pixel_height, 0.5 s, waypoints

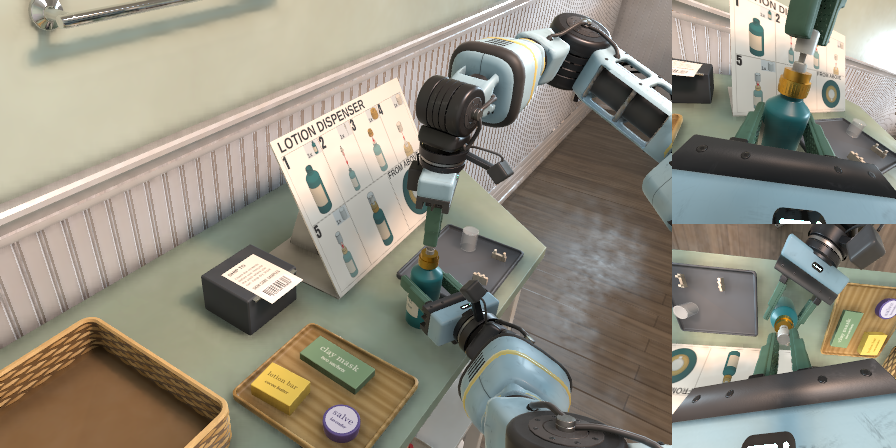R 160 485 718, 0 100 0, -31 0 -95, 17. L 156 581 727, -48 -1 88, 88 -1 48, 50. Base. Camera 664, 1 55 84, 100 -2 0

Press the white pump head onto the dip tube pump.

R430238169500500500483 L421278082500500500491 B500500500
